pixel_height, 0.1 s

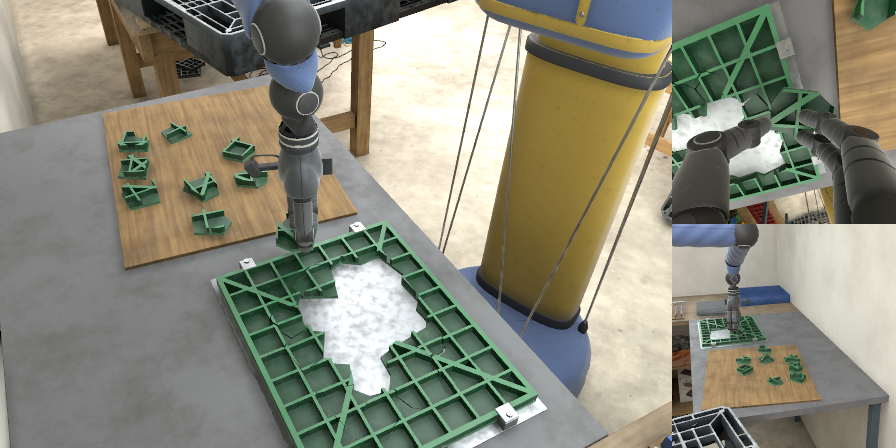R -54 664 754, 1 100 1, -8 -1 100, 34, tips 0 -28 176, 15 28 178, -15 28 178. Base. Camera 754, 0 65 76, 100 0 0

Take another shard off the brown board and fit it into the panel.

R315250089499481500485t500510496i500493498m500492498 B500500500
